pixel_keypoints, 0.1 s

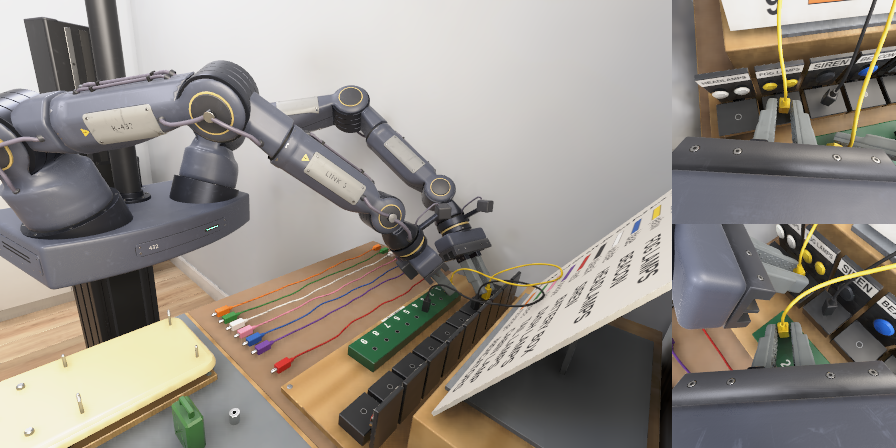R 225 125 680, 65 66 38, 19 34 -92, 16. L 302 130 682, 32 89 -32, -86 13 -50, 16. Base. Camera 382, 7 -94 -34

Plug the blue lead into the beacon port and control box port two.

R574533498602582498611595498 L618512505639593508648588503 B500500500
